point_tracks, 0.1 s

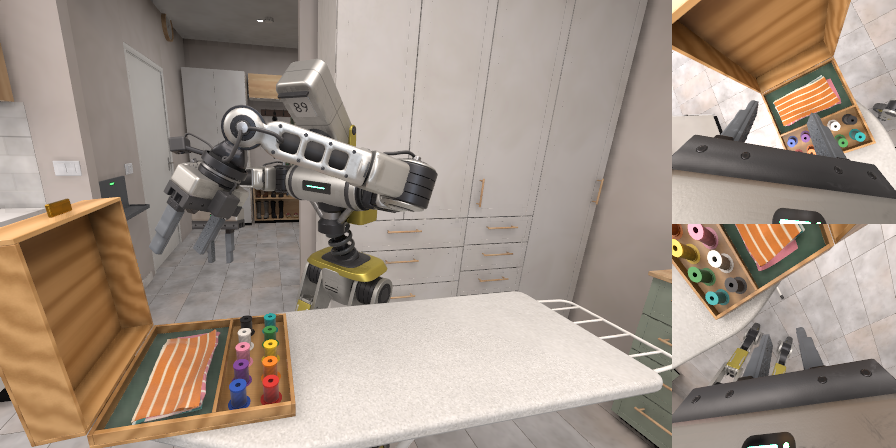R -283 82 752, 0 99 14, -100 -1 7, 35. L -244 33 484, -52 84 13, 38 9 92, 70. Base. Camera 1310, 2 -96 -26
0: (217.1, 207.8, 0.736)
1: (230.6, 256.7, 0.750)
2: (208.9, 256.3, 0.754)
10: (216.6, 178.5, 0.468)
11: (202.7, 244.7, 0.525)
12: (154.7, 243.0, 0.442)
base: (0.000, 0.000, 0.000)

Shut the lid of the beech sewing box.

0: (215.2, 206.6, 0.747)
1: (228.5, 254.9, 0.761)
2: (207.5, 254.4, 0.766)
10: (208.7, 171.8, 0.467)
11: (188.8, 234.9, 0.525)
12: (143.0, 234.1, 0.438)
